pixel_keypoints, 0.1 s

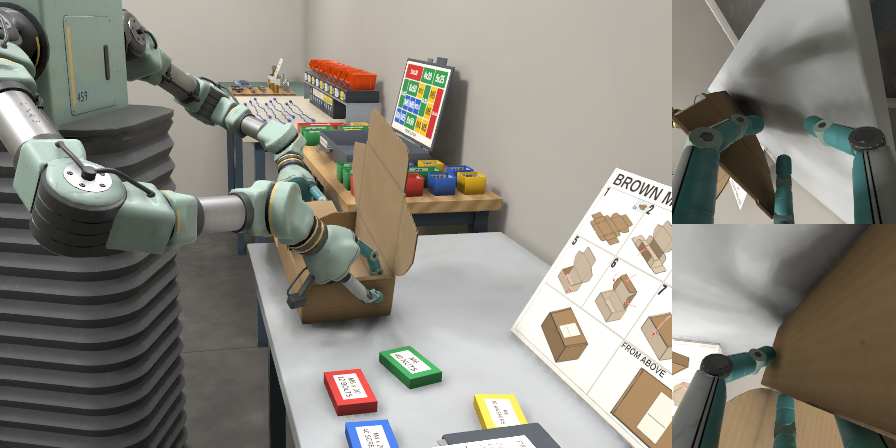R 59 103 1109, 62 52 59, -22 -60 77, 7, tips 0 -18 146, 8 4 147, -6 5 147. L -71 6 1442, 19 81 -55, -18 58 80, 48, tips 0 32 147, 27 -16 147, -28 -16 147. Base. Camera 478, 2 -96 -29

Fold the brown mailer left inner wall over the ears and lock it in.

R490507485531585484526566488t500497499i503501499m497502499 L457437500464517502468488498t500500500i500500499m500500500 B500500500
